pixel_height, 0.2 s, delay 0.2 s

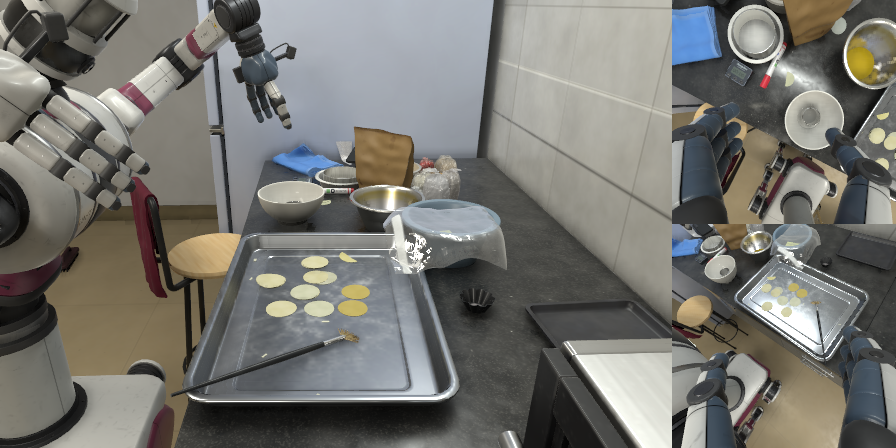R -267 162 555, 49 73 47, 66 5 -75, 126, tips 0 -75 145, 23 74 147, 0 74 147, -23 74 147. L -134 239 1168, 28 95 14, 44 0 -90, 99, tips 0 59 145, 23 -58 147, 0 -58 147, -23 -58 147. Camera 460, 0 40 92, 100 0 0

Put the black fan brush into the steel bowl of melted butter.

R094160298 L273109235500501500501t500500500i500500500m500501500r500500500
